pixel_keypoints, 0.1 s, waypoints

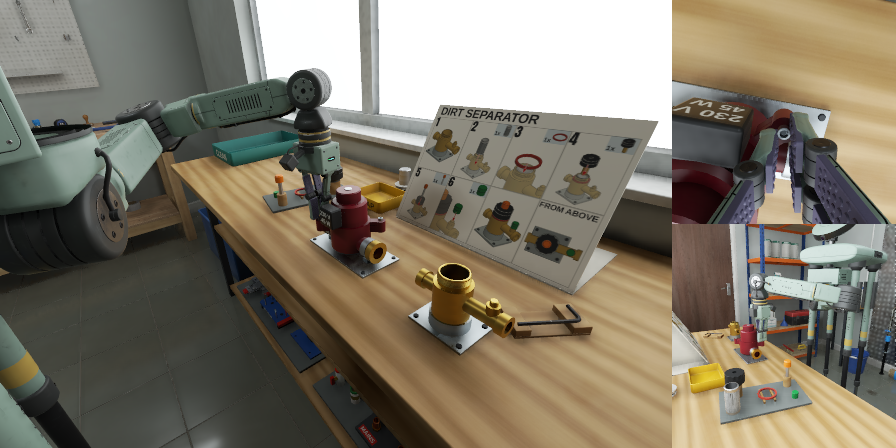R -31 -29 719, 7 89 45, -72 -27 64, 8. Base. Camera 390, -7 -89 -45

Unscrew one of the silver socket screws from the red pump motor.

R478397504487478516478478492 B500500500
